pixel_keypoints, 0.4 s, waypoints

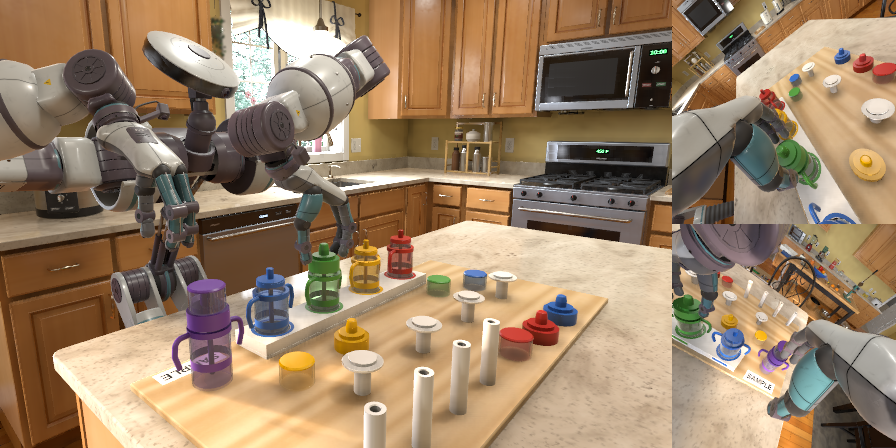R -267 11 694, 1 98 21, 74 14 -65, 80, tips 22 8 153, 34 108 154, 9 108 155. L -24 49 846, 0 98 21, -72 14 -68, 61, tips 22 -17 153, 34 -98 155, 9 -99 155. Base. Camera 373, 0 -98 -21

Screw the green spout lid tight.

R320392501311501503345517499t500500500i500500500m500500500 L487451502473551507501540498t500495500i500506500m500506500 B500500500
